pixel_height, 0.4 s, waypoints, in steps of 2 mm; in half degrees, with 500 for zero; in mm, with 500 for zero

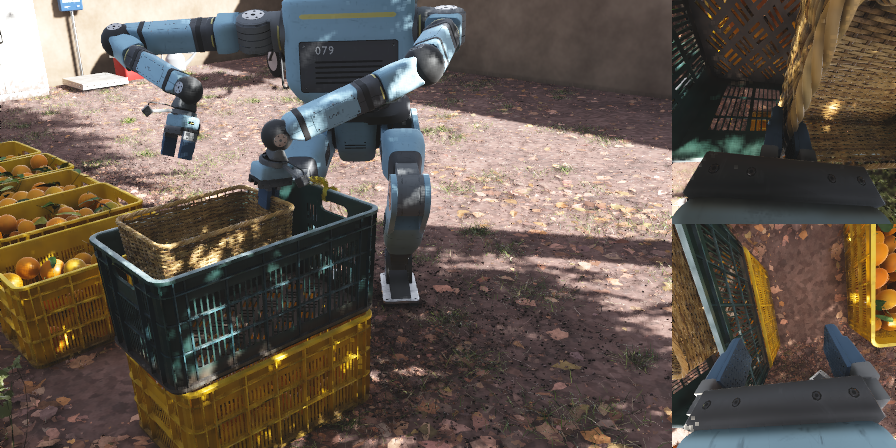R -453 499 1824, -23 92 -32, -64 10 76, 90. L -189 570 1605, -21 98 5, -76 -13 -64, 8. Camera 1149, -1 37 93, 100 3 0

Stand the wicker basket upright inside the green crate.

R176152325500500500500 L270252221498500502492
